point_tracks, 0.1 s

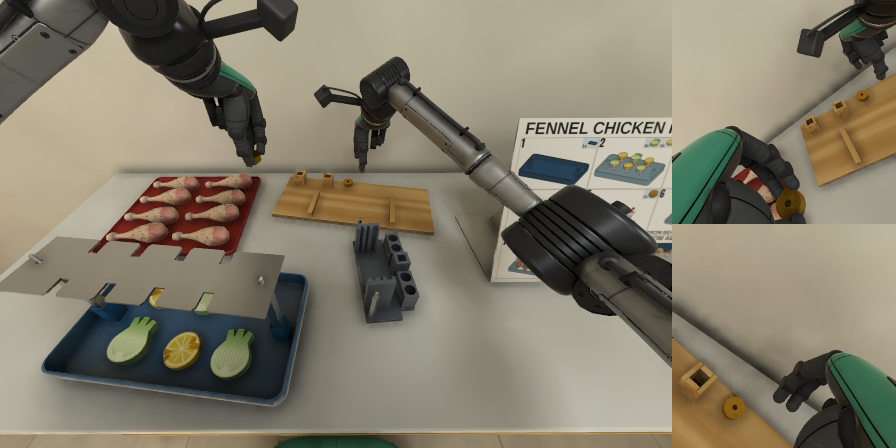R 63 -162 602, -1 72 69, 1 -69 72, 42, tips 15 19 124, 24 75 125, 6 76 125, -10 41 66, -21 39 60. L -131 -113 376, 0 70 71, -1 71 -70, 19, tips 15 -29 124, 24 -62 125, 6 -64 125, -10 -43 56, -22 -42 51. Base. Head 0 34. Camera 424, 0 -71 -71
0: (364.7, 107.9, 0.518)
1: (361.2, 164.8, 0.579)
2: (359.5, 152.4, 0.624)
3: (0.015, 0.019, 0.124)
4: (0.024, 0.075, 0.125)
5: (0.006, 0.076, 0.125)
6: (-0.010, 0.041, 0.066)
7: (-0.021, 0.039, 0.060)
10: (225.7, 59.3, 0.290)
11: (247.6, 157.0, 0.362)
12: (254.0, 144.5, 0.389)
13: (0.015, -0.029, 0.124)
14: (0.024, -0.062, 0.125)
15: (0.006, -0.064, 0.125)
16: (-0.010, -0.043, 0.056)
17: (-0.022, -0.042, 0.051)
base: (0.000, 0.000, 0.000)
head: (0.002, 0.601)

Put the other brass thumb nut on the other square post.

0: (352.4, 115.8, 0.553)
1: (350.2, 168.5, 0.615)
2: (349.4, 156.3, 0.659)
4: (0.024, 0.075, 0.126)
10: (226.0, 58.6, 0.290)
11: (248.9, 154.4, 0.366)
12: (252.9, 146.5, 0.383)
13: (0.015, -0.038, 0.122)
14: (0.023, -0.057, 0.124)
15: (0.006, -0.060, 0.124)
16: (-0.011, -0.043, 0.055)
head: (-0.001, 0.601)
